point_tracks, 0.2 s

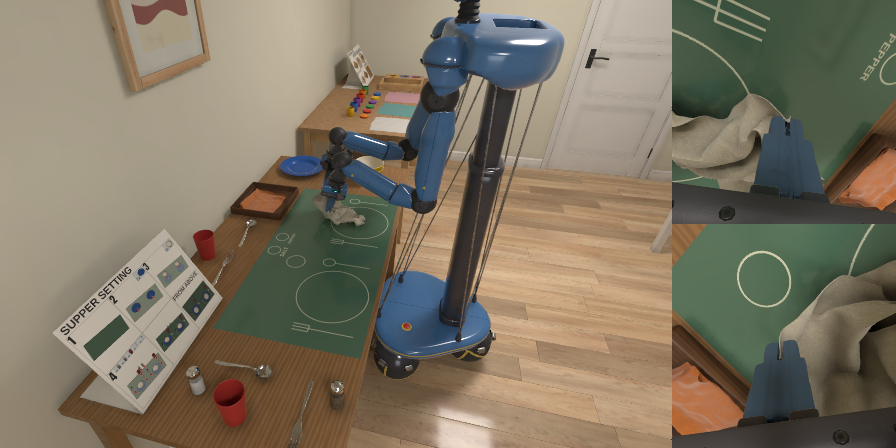R -33 -184 1749, -18 78 60, 73 52 -45, 2. L -28 -64 1584, -23 71 66, -97 -19 -13, 2. Base. Camera 1719, -1 -83 -56
0: (332.3, 157.6, 1.677)
1: (325.7, 180.2, 1.754)
2: (329.4, 182.6, 1.744)
10: (334.6, 183.6, 1.504)
11: (325.2, 206.4, 1.583)
12: (330.5, 207.5, 1.585)
base: (0.000, 0.000, 0.000)

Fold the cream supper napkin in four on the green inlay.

0: (334.2, 152.8, 1.671)
1: (325.9, 174.9, 1.750)
2: (330.4, 177.7, 1.741)
10: (333.4, 178.3, 1.494)
11: (323.1, 201.3, 1.571)
12: (328.0, 202.6, 1.574)
